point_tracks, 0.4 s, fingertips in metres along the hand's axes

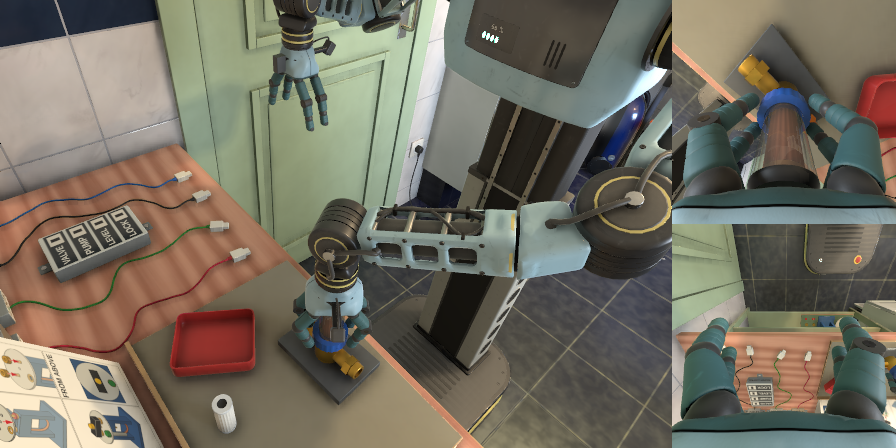R -81 -242 918, -6 73 68, 66 54 -52, 112, tips 19 -66 131, 19 66 131, -19 66 131, -19 -66 131. L -9 172 701, -7 73 68, -100 -2 -7, 50, tips 18 33 131, 19 -33 131, -19 -33 131, -19 33 131. Base. Camera 688, 7 -73 -68
0: (296.4, 50.8, 0.837)
1: (278.0, 95.5, 0.953)
2: (316.3, 120.9, 0.884)
3 thumb: (0.019, -0.066, 0.131)
4 index: (0.019, 0.066, 0.131)
5 middle: (-0.019, 0.066, 0.131)
6 ring: (-0.019, -0.066, 0.131)
10: (334.1, 282.6, 0.619)
11: (307.2, 330.0, 0.698)
12: (351.1, 330.1, 0.704)
13 thumb: (0.018, 0.033, 0.131)
14 index: (0.019, -0.033, 0.131)
15 middle: (-0.019, -0.033, 0.131)
16 ring: (-0.019, 0.033, 0.131)
base: (0.000, 0.000, 0.000)

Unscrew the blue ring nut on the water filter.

10: (334.2, 283.0, 0.619)
11: (314.4, 332.0, 0.697)
12: (344.2, 328.8, 0.705)
13 thumb: (0.018, 0.029, 0.131)
14 index: (0.019, -0.027, 0.131)
15 middle: (-0.019, -0.030, 0.131)
16 ring: (-0.019, 0.028, 0.131)
